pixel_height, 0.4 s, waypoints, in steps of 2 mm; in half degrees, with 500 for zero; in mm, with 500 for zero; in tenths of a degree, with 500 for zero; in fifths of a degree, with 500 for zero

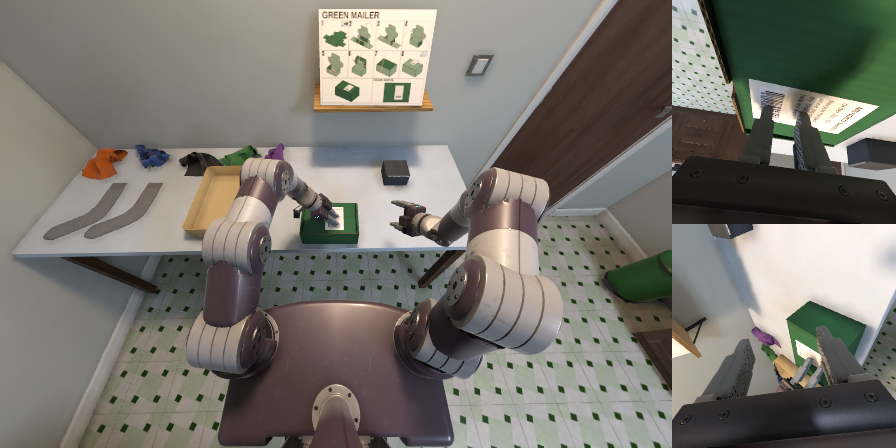R 215 660 473, -38 59 71, 1 77 -64, 70. L -6 756 510, 57 82 -1, 1 0 100, 26. Base. Head 0 57. Camera 1645, 0 84 54, 100 0 0

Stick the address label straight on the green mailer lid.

R395212492500500500500 L327213464502500501501 E501500
